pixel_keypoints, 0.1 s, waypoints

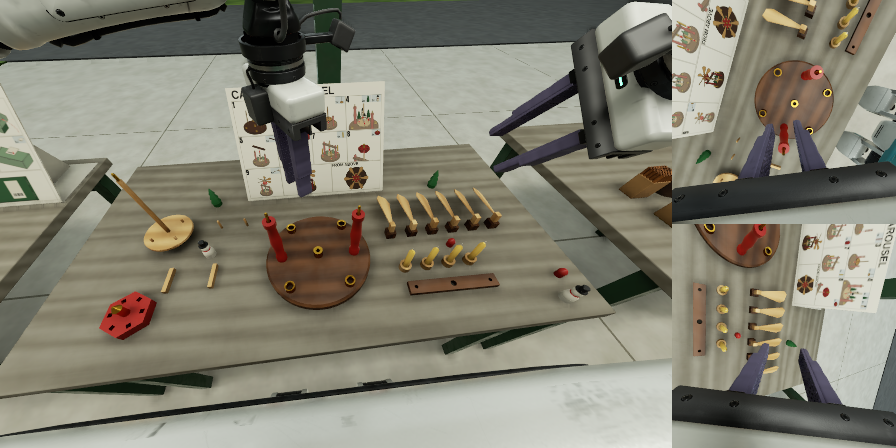R 269 -122 359, -11 9 99, -6 -99 8, 50. L -67 -75 396, 1 62 79, 59 63 -50, 32. Base. Head -6 52. Camera 499, 0 -62 -78

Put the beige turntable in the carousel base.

R760315503668417502663354502 L385312477419433480407410481 B500500500
